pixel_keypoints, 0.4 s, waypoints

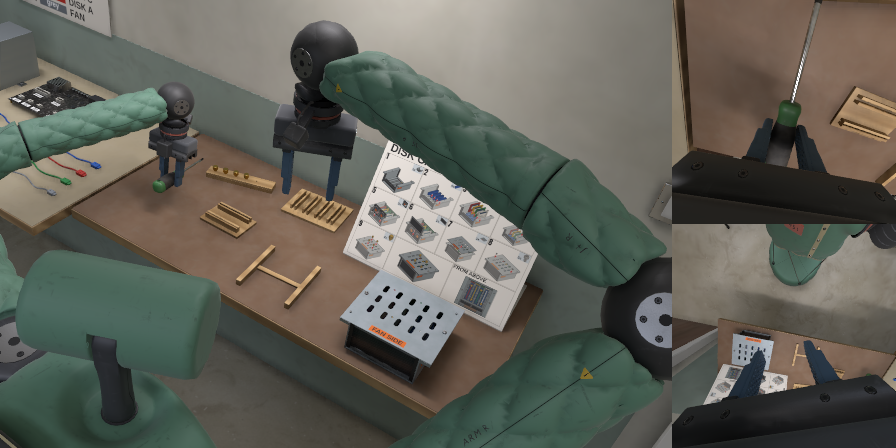R -41 -54 960, -12 78 61, -99 -16 0, 54. L -413 -114 1617, -18 84 51, 90 35 -26, 31. Base. Camera 1034, 13 -78 -61

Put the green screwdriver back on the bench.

R480338500 L315368535318430541312426536 B500500500
